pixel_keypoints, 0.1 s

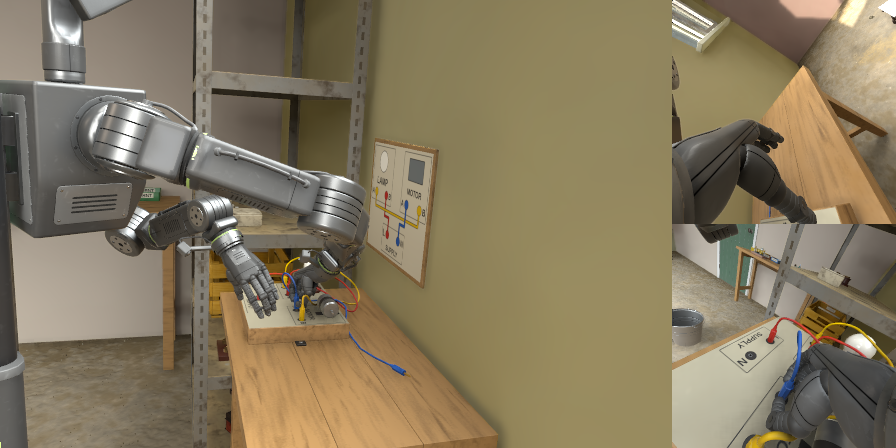R -95 187 1184, -34 94 6, -43 -22 87, 12, tips 14 22 90, 14 55 92, 5 37 66, -8 34 55, -18 33 50. L -169 159 1018, 21 89 40, -58 -21 78, 81, tips 13 10 103, 18 -89 104, 3 -90 105, -11 -90 102, -24 -88 86. Base. Camera 492, 7 -97 -21

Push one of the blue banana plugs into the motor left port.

R474538494461614501457608496t501501500i500500500m500500501r500500500l500500500 L397539500 B500500500
